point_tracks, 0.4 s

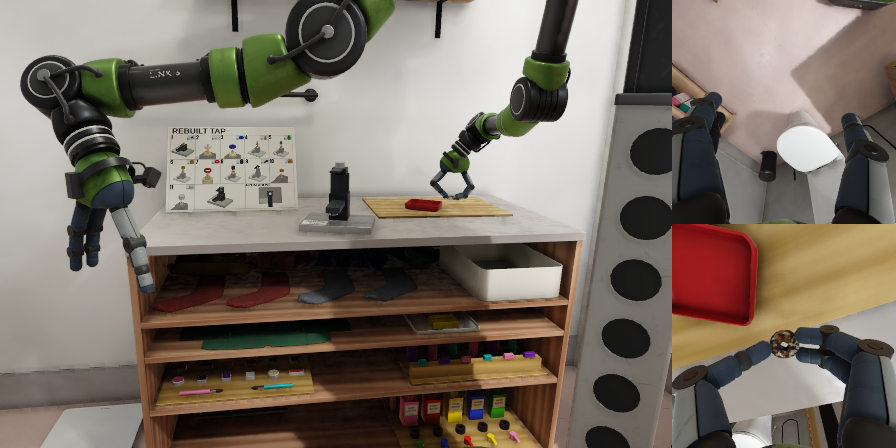R 366 -79 1510, -3 97 24, 99 6 -13, 22, tips 0 -21 128, 12 19 131, -12 19 131. L -295 60 629, -1 97 24, 81 15 -56, 126, tips 0 75 145, 12 -74 147, -12 -74 147. Base. Camera 344, 1 -97 -24
0: (453.9, 160.2, 1.480)
1: (443.7, 197.7, 1.512)
2: (457.3, 198.5, 1.507)
3: (0.000, -0.021, 0.128)
4: (0.012, 0.019, 0.131)
5: (-0.012, 0.019, 0.131)
10: (101.5, 178.1, 0.600)
11: (144.1, 280.3, 0.588)
12: (83.1, 257.9, 0.670)
13: (0.000, 0.075, 0.145)
14: (0.012, -0.074, 0.147)
15: (-0.012, -0.074, 0.147)
base: (0.000, 0.000, 0.000)

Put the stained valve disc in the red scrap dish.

0: (438.8, 154.1, 1.518)
1: (431.6, 190.7, 1.555)
2: (439.9, 191.6, 1.543)
3: (0.000, -0.016, 0.127)
4: (0.012, 0.014, 0.129)
5: (-0.012, 0.014, 0.129)
10: (101.4, 178.2, 0.600)
11: (144.2, 280.4, 0.588)
12: (83.2, 257.9, 0.670)
